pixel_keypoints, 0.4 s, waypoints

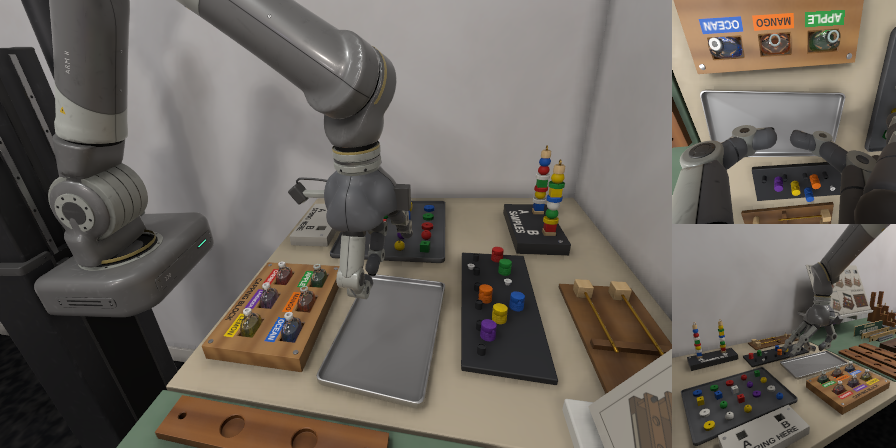R 49 81 538, 12 87 47, 37 -48 79, 15, tips 0 -21 159, 30 124 157, 0 18 160, -30 124 157. Base. Camera 391, -11 -90 -43

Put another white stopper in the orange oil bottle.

R602459544602573540597556536t500501498i500500501m500500500r500500500 B500500500
